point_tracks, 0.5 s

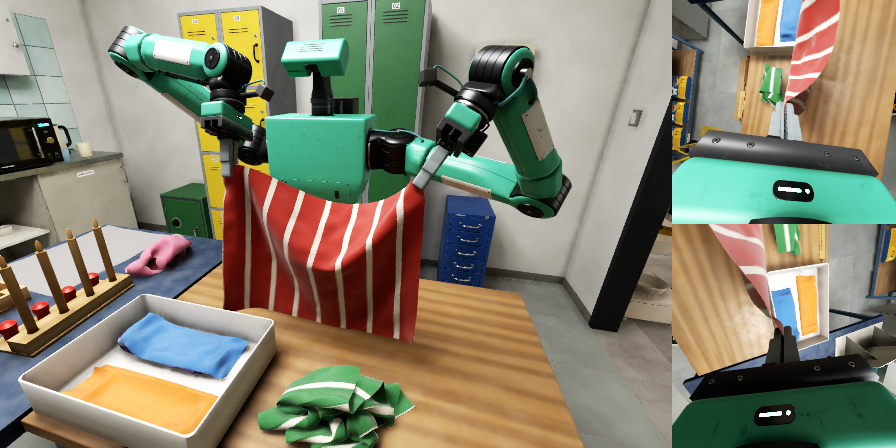R -215 -105 636, 0 100 1, -26 1 -97, 2. L 144 -72 536, -55 82 17, 29 0 96, 2. Base. Camera 516, 0 -93 -38
0: (227.6, 110.5, 0.635)
1: (231.1, 171.3, 0.647)
2: (224.7, 169.6, 0.625)
10: (464.3, 118.7, 0.516)
11: (420.4, 181.3, 0.547)
12: (420.0, 179.7, 0.526)
base: (0.000, 0.000, 0.000)

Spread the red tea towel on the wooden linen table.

0: (221.4, 106.8, 0.632)
1: (225.3, 168.2, 0.648)
2: (219.3, 167.0, 0.628)
10: (482.0, 114.4, 0.506)
11: (437.8, 179.6, 0.541)
12: (438.0, 178.0, 0.516)
